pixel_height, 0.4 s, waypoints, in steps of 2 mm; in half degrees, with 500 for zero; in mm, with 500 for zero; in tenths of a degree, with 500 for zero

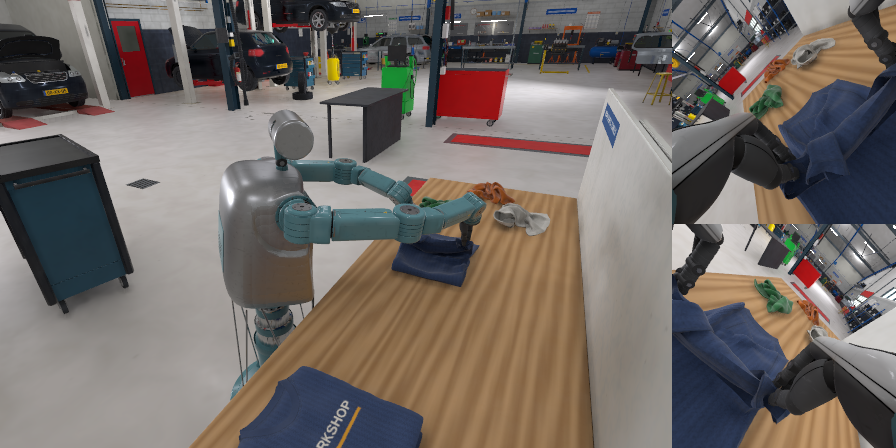R 461 700 1222, 1 100 3, 42 -4 91, 2, tips 14 32 125, 21 47 125, 4 50 126. L 285 701 1321, 2 100 3, -54 4 -84, 1, tips 15 -34 125, 21 -50 125, 4 -50 126. Base. Camera 1623, -1 45 89, 100 3 0

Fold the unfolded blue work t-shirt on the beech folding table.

R464239462500500500498t506543479i496475486m501486491 L411228461500500500499t506458478i497526486m501515492 B517515500
